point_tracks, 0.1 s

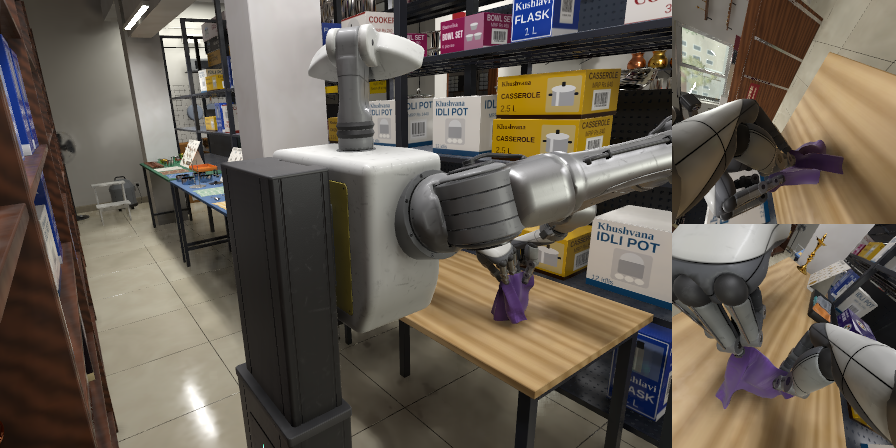R 496 142 1137, 4 96 27, -50 -22 84, 0, tips 17 40 135, 19 56 136, 7 48 68, -11 46 61. L 430 141 1091, 47 73 50, -54 -21 82, 0, tips 17 -39 135, 18 -56 136, 7 -48 68, -11 -46 60. Base. Camera 597, -6 -96 -28
0: (524.4, 233.3, 1.104)
1: (524.0, 277.4, 1.128)
2: (517.5, 275.0, 1.145)
3: (0.017, 0.040, 0.135)
4: (0.019, 0.056, 0.136)
5: (0.007, 0.048, 0.068)
6: (-0.011, 0.046, 0.061)
10: (489.2, 245.1, 1.031)
11: (499.5, 276.6, 1.099)
12: (506.2, 279.0, 1.083)
13: (0.017, -0.039, 0.135)
14: (0.018, -0.056, 0.136)
15: (0.007, -0.048, 0.068)
16: (-0.011, -0.046, 0.060)
base: (0.000, 0.000, 0.000)

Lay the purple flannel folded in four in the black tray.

0: (524.4, 228.2, 1.100)
1: (525.2, 272.1, 1.126)
2: (518.8, 269.7, 1.143)
3: (0.020, 0.064, 0.126)
4: (0.022, 0.034, 0.126)
10: (489.7, 241.0, 1.029)
11: (500.4, 272.2, 1.098)
12: (507.2, 274.6, 1.081)
13: (0.018, -0.052, 0.132)
14: (0.020, -0.045, 0.132)
15: (0.007, -0.048, 0.069)
